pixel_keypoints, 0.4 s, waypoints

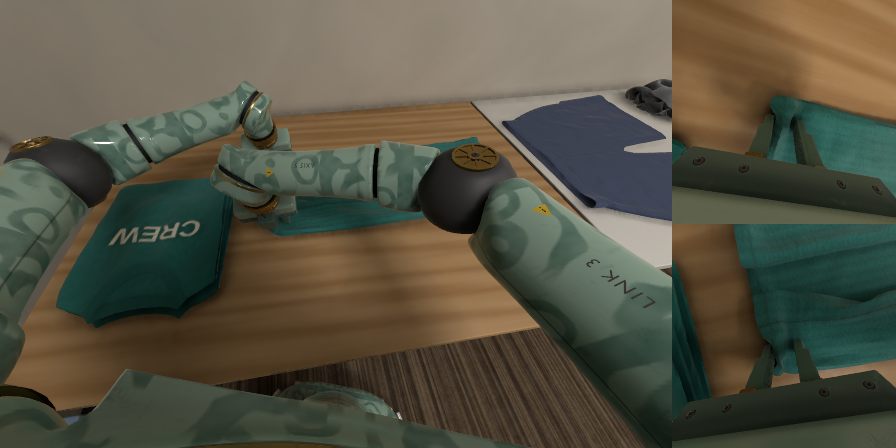R -134 -9 537, 1 31 95, 99 -16 4, 28. L -164 -162 647, 2 31 95, 99 -17 3, 28. Base. Head 9 54. Camera 447, 0 -58 -81

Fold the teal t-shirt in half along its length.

R431461510438495507453492507 L432372507450413505438416505 B500500500
